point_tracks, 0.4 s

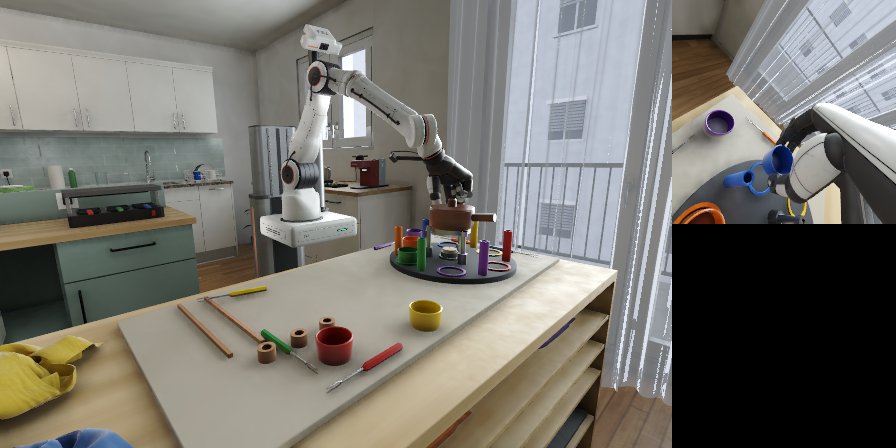R 352 -24 1066, 14 99 7, 73 -15 67, 49, tips 21 29 176, 34 100 178, 8 99 178, -14 59 85, -31 57 77. Base. Camera 315, -3 -98 -20
0: (442.6, 177.3, 1.057)
1: (441.2, 216.9, 1.043)
2: (452.3, 214.0, 1.089)
3: (0.021, 0.029, 0.176)
4: (0.034, 0.100, 0.178)
5: (0.008, 0.099, 0.178)
6: (-0.014, 0.059, 0.085)
7: (-0.031, 0.057, 0.077)
base: (0.000, 0.000, 0.000)

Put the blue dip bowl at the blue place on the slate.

0: (443.8, 191.8, 1.044)
1: (444.2, 231.7, 1.035)
2: (452.9, 228.7, 1.070)
3: (0.022, 0.038, 0.175)
4: (0.034, 0.095, 0.177)
5: (0.008, 0.095, 0.177)
6: (-0.014, 0.060, 0.080)
7: (-0.031, 0.059, 0.073)
